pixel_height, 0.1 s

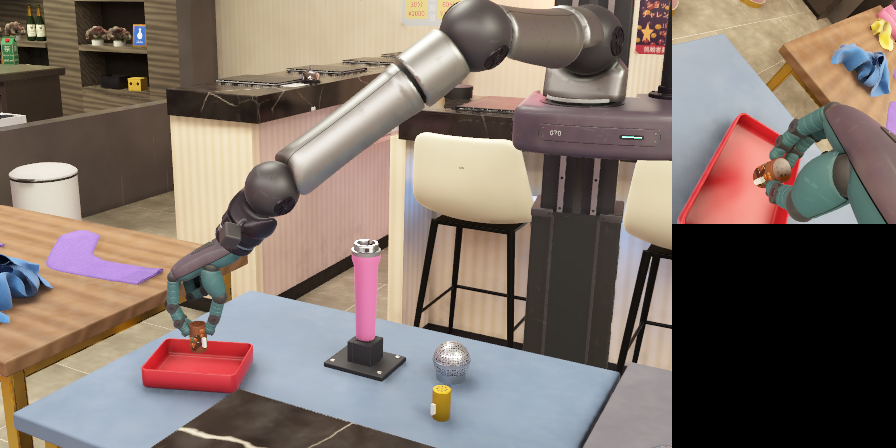R -202 472 1096, 0 100 0, -98 0 21, 16, tips 14 29 124, 24 61 125, 7 60 125, -10 43 56, -22 42 51. Base. Camera 548, 0 28 96, 100 0 0

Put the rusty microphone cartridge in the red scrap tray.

R197328071500500500485t502520494i498489496m499492496r500500500l500500500 B500500500
